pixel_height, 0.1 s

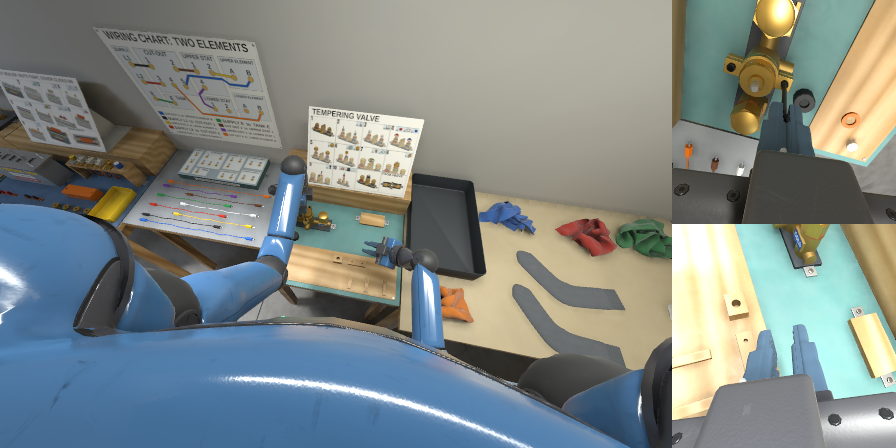R 116 752 332, -61 63 48, 34 -34 88, 18. L -128 726 484, 0 100 0, -4 0 -100, 4. Base. Head 11 60. Camera 882, 0 87 50, 100 0 0

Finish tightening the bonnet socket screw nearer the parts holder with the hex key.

R367247130 L302208155501512500496 B500500500 E500500
